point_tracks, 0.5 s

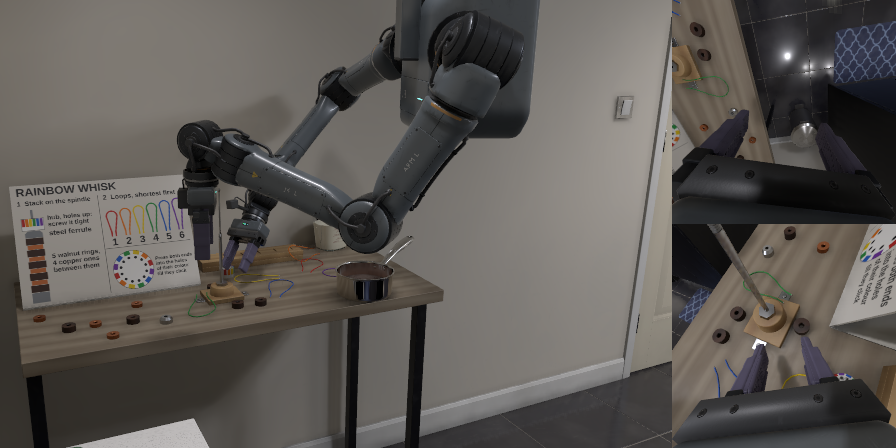R -260 106 1720, -32 87 -38, -87 -10 49, 47. L -259 42 1316, -2 96 26, 12 26 -96, 94. Base. Camera 617, 2 -96 -26
0: (250.9, 223.6, 1.765)
1: (244.4, 266.1, 1.703)
2: (223.7, 262.6, 1.736)
10: (201.2, 184.7, 1.284)
11: (201.3, 253.4, 1.261)
12: (205.1, 236.4, 1.370)
base: (0.000, 0.000, 0.000)

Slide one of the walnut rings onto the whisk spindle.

0: (225.4, 228.2, 1.768)
1: (224.9, 266.3, 1.689)
2: (199.9, 264.1, 1.702)
10: (201.0, 184.6, 1.284)
11: (201.1, 253.3, 1.261)
12: (205.0, 236.2, 1.370)
